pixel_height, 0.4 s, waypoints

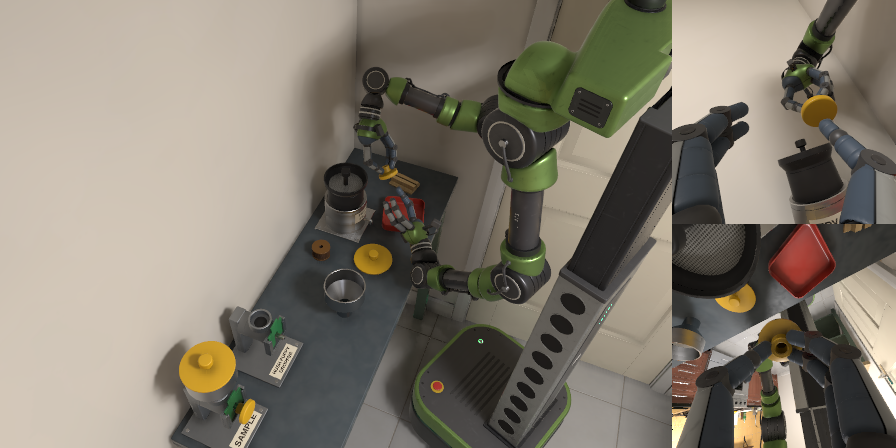R 135 1117 1206, 38 87 -31, 74 -9 67, 14, tips 0 -21 145, 12 11 145, -12 10 147. L 159 1157 1115, -51 -70 50, 36 36 86, 78, tips 0 48 145, 12 -47 147, -12 -47 146. Base. Camera 1376, 0 75 66, 100 1 0

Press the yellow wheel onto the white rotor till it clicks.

R381175272493498493486t500510497i500493497m500489495 L394197219500498502501i500500500m500500501 B500500500
